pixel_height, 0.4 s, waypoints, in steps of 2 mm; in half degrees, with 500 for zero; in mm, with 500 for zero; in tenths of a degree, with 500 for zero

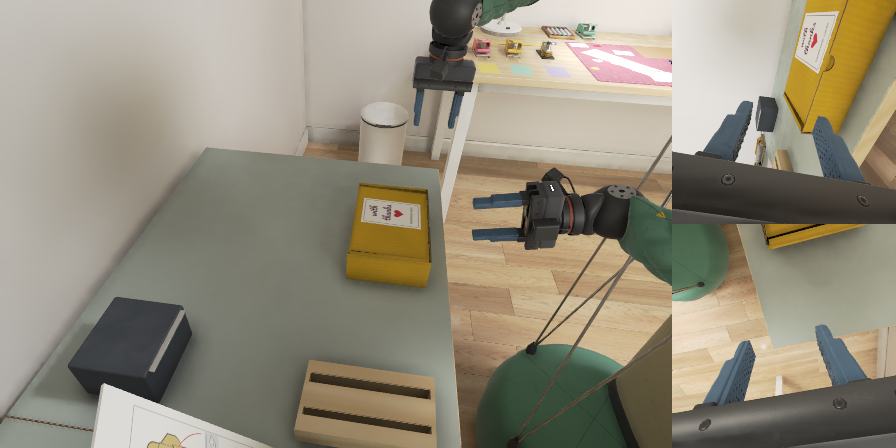R 213 397 794, 0 100 -1, -99 0 13, 60. L 256 455 543, -97 20 13, 20 98 -3, 60. Base. Camera 1328, 1 65 76, 100 -2 0

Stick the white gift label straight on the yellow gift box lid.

R433117467500500500500 L479219437500500500500 B500500500
